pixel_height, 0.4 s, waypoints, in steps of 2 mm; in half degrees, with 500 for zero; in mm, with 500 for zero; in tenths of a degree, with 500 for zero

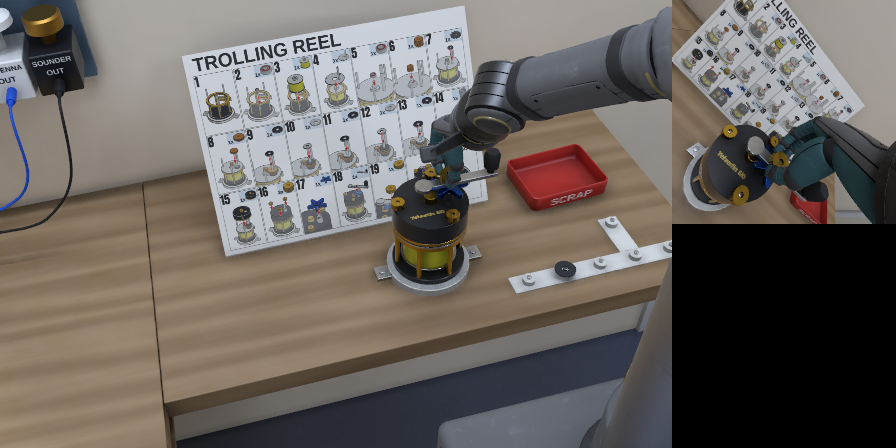R 110 666 755, 1 100 -1, -25 2 97, 18, tips 15 25 104, 20 54 105, 5 56 105. Base. Camera 1658, -4 70 71, 100 6 0

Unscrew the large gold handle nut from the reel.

R449171497501400502485t497513496i499494498m500492497 B500500500
